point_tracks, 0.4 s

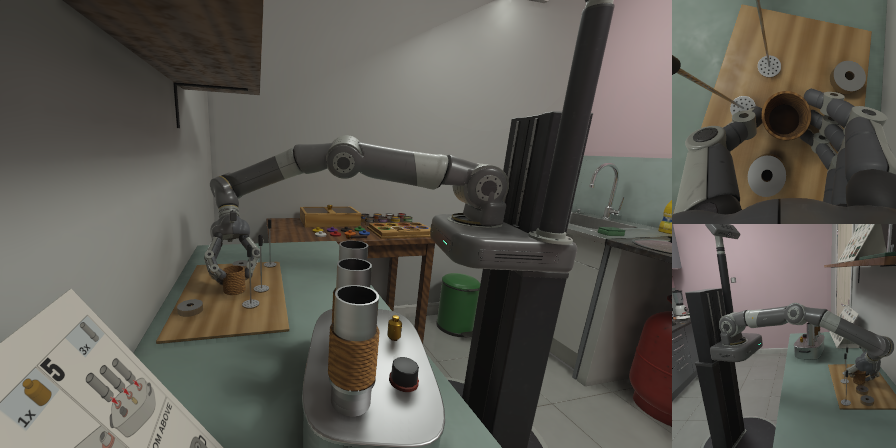R -290 140 889, 21 91 -36, -92 6 -38, 55, tips 0 -38 175, 30 34 177, 0 41 178, -30 34 177. Base. Camera 419, 4 -97 -24
0: (229.8, 233.2, 0.932)
1: (247.0, 270.4, 0.903)
2: (219.5, 273.5, 0.875)
3: (0.000, -0.038, 0.175)
4: (0.030, 0.034, 0.177)
5: (0.000, 0.041, 0.178)
6: (-0.030, 0.034, 0.177)
base: (0.000, 0.000, 0.000)

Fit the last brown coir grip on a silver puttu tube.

0: (229.4, 223.5, 0.926)
1: (243.9, 260.9, 0.894)
2: (221.8, 263.2, 0.871)
3: (0.000, -0.031, 0.175)
4: (0.030, 0.032, 0.178)
5: (0.000, 0.031, 0.177)
6: (-0.030, 0.031, 0.178)
